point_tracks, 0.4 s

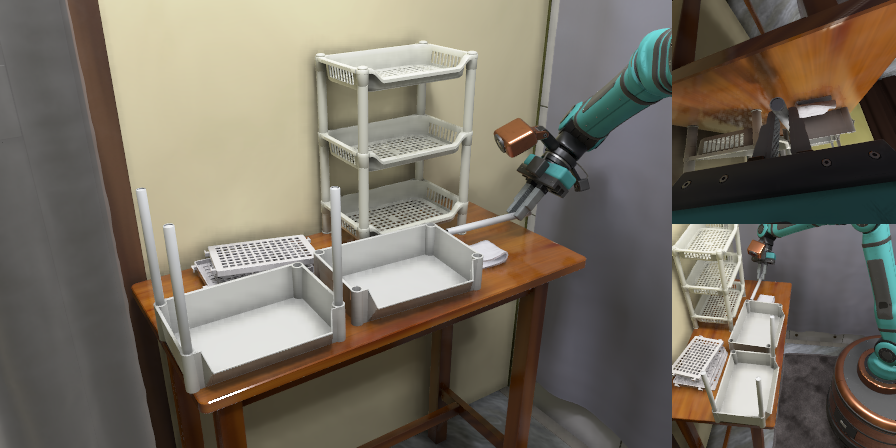R 378 -26 1319, -62 79 6, 41 38 -83, 13. Camera 598, -3 -91 -42
0: (552.3, 165.3, 1.312)
1: (510.8, 207.9, 1.333)
2: (521.0, 213.7, 1.305)

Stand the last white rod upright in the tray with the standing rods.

0: (567.6, 121.3, 1.226)
1: (531.6, 173.6, 1.243)
2: (539.2, 176.6, 1.227)
